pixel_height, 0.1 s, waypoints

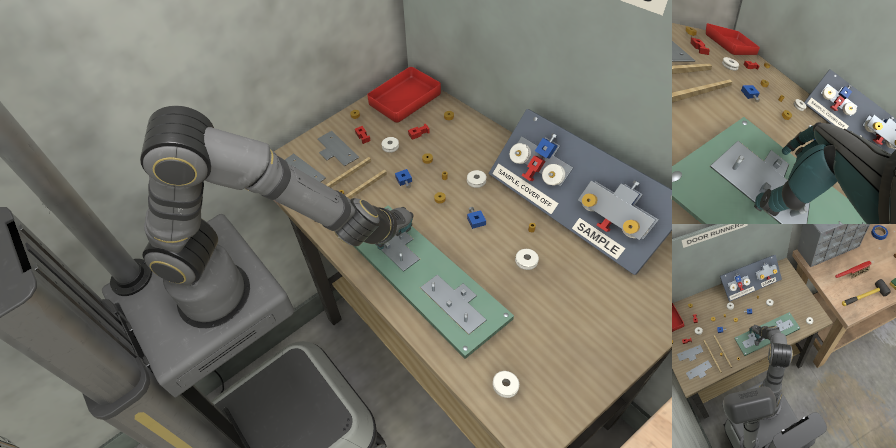R -27 852 642, -12 98 16, 82 1 58, 39, tips 13 4 105, 12 74 106, 5 37 56. Base. Camera 891, -13 77 62, 99 17 0

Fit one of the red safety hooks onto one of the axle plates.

R392228062501500500512t500492500i500508500m500500503 B500500500
